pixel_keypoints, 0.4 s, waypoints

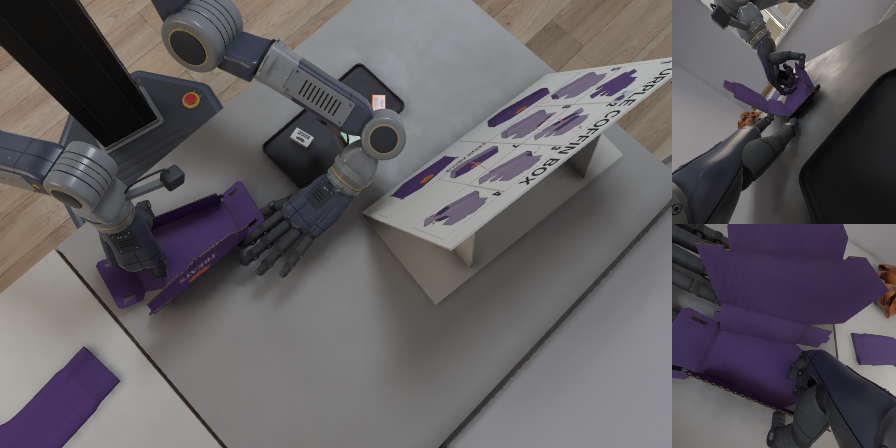R -294 18 933, -9 -14 99, 23 96 15, 29, tips 16 17 107, 16 77 108, 6 43 74, -10 40 66, -21 39 60. L -63 23 963, -17 60 78, 79 -39 47, 49, tips 69 -87 87, 33 -146 93, 6 -157 97, -23 -148 93, -49 -124 82. Base. Camera 916, 0 -26 -97

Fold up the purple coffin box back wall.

R305539512316492509326539511t500500500i499512503m500500499r500500500l500500500 L467443506474503505438526501t500499500i505497492m500500500r500499500l500500499 B500500500
